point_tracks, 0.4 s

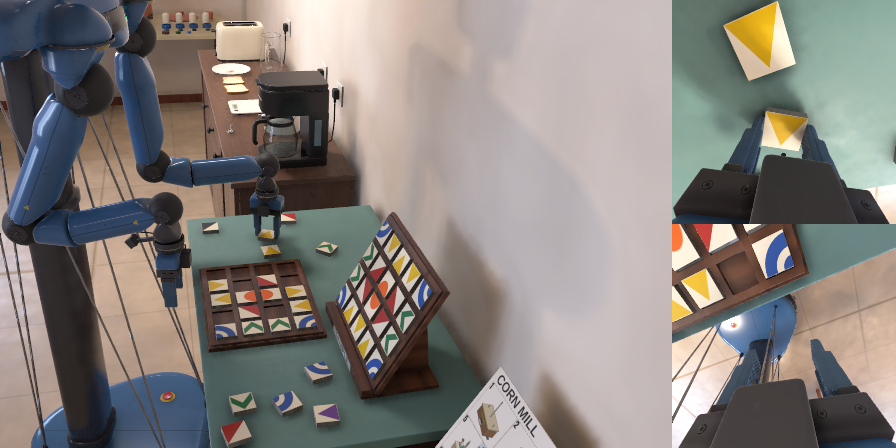R -383 162 1587, -4 87 49, 4 49 -87, 66. L -212 25 2076, -4 87 49, -98 -14 16, 49. Base. Camera 1059, 4 -87 -49
0: (168.6, 248.2, 1.529)
1: (175.9, 281.4, 1.625)
2: (169.6, 302.4, 1.550)
10: (266.1, 196.4, 2.018)
11: (255.7, 229.5, 2.082)
12: (277.3, 232.6, 2.071)
base: (0.000, 0.000, 0.000)

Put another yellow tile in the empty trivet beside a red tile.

0: (168.6, 248.2, 1.529)
1: (175.9, 281.3, 1.625)
2: (169.6, 302.3, 1.550)
10: (266.3, 190.7, 2.005)
11: (257.3, 224.5, 2.067)
12: (276.0, 226.9, 2.059)
